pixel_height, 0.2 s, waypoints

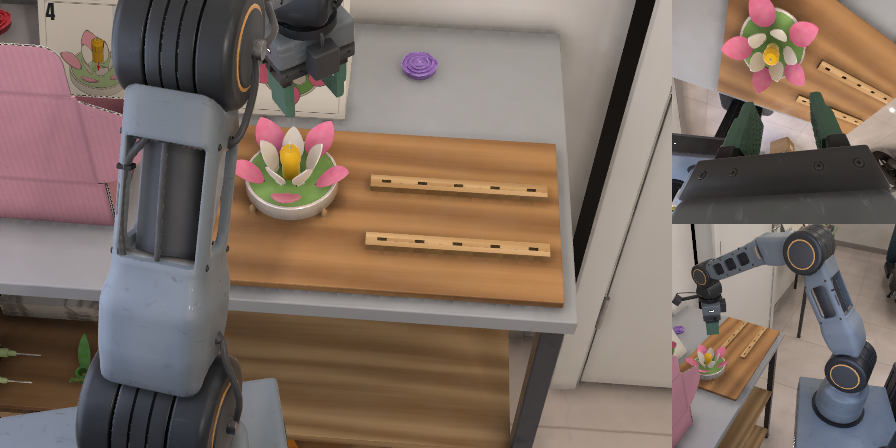R -35 874 919, 1 100 0, 86 -1 51, 54. Camera 1069, 0 77 64, 100 0 0

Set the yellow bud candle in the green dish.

R336074230499500501540
